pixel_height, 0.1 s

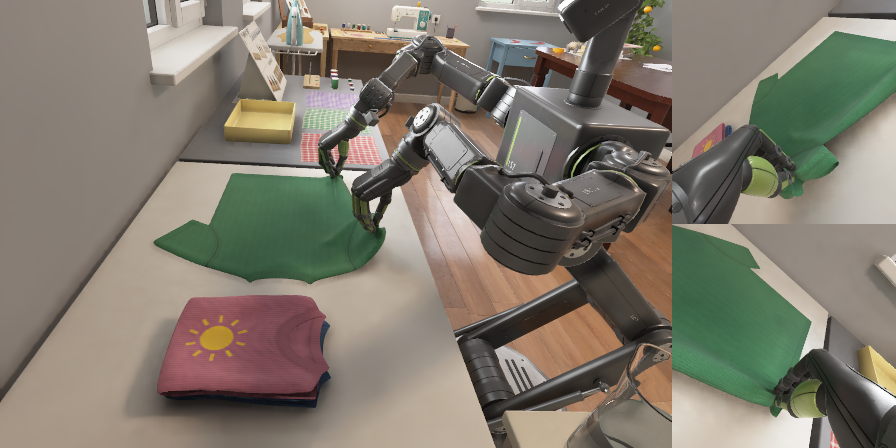R 29 461 1018, 9 100 0, -100 9 -4, 0, tips 13 40 125, 21 52 126, 4 51 126, -13 47 121, -28 49 109. L 101 425 717, 8 100 0, 100 -8 3, 0, tips 15 -38 125, 23 -49 125, 4 -46 126, -13 -47 122, -27 -49 109. Base. Camera 495, 4 52 85, 100 -7 0

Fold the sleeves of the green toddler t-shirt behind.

R331170039500500496500t505533483i499482492m501489494r500500500l500501500 L362214084500500496501t504467484i496516493m501508496r500500500l500500500 B500500500
